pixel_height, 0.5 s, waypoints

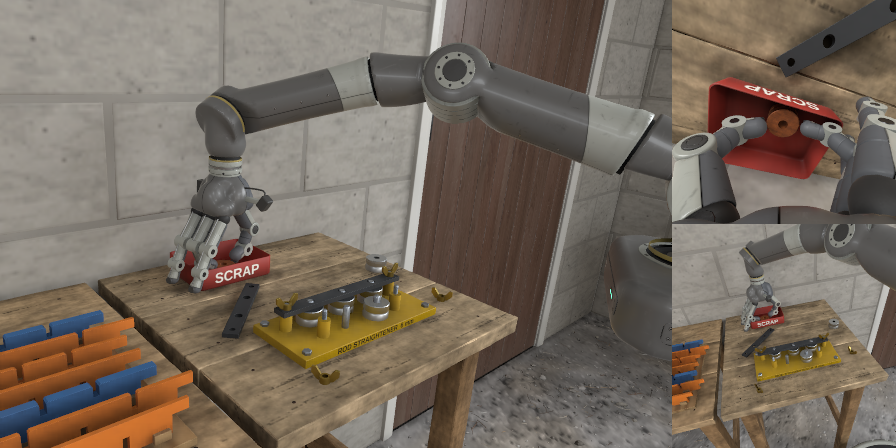R -184 404 979, 0 100 0, -53 0 -85, 41, tips 0 -34 159, 30 101 174, 0 31 161, -30 97 176. Base. Camera 436, 2 30 95, 100 -7 0

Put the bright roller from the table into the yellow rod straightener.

R223258041500500500499t500500499i500522484m500500499r500527482
